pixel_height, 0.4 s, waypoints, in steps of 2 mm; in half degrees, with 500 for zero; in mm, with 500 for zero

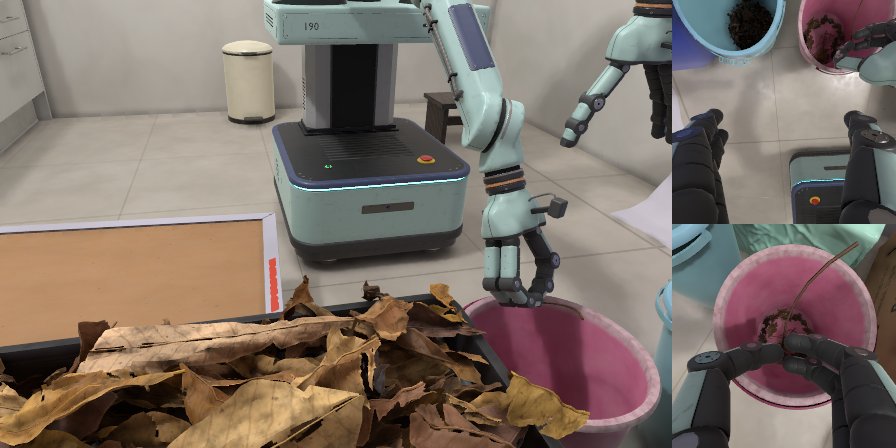R 309 453 613, 25 88 -40, -80 -4 -60, 0, tips 0 -12 159, 15 9 160, -15 9 161. L 469 232 779, 0 100 0, -98 0 -22, 152, tips 0 92 177, 15 -91 178, -15 -91 178. Camera 716, 1 46 89, 100 -1 0

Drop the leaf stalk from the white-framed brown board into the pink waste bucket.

R532303131499502499500t500503498i500498499m500498499 L620131242
